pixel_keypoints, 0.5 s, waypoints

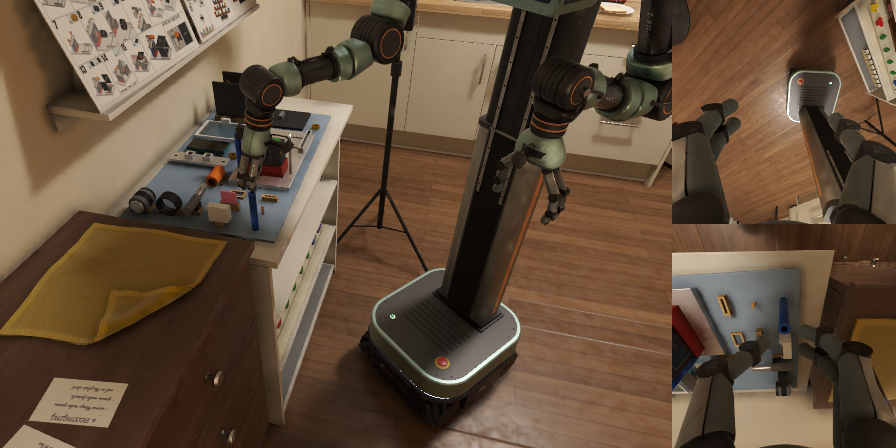R -195 -104 1113, -20 74 64, -20 61 -76, 30, tips 0 -24 146, 12 23 147, -12 23 147. L 361 -47 916, -2 77 63, -61 -51 61, 100, tips 0 60 146, 12 -58 147, -12 -58 147. Base. Camera 789, 2 -77 -63

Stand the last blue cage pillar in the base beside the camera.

R421389527419445521414459528t500507500i500495500m500495500 L703381500t500499500i500500500m500500500
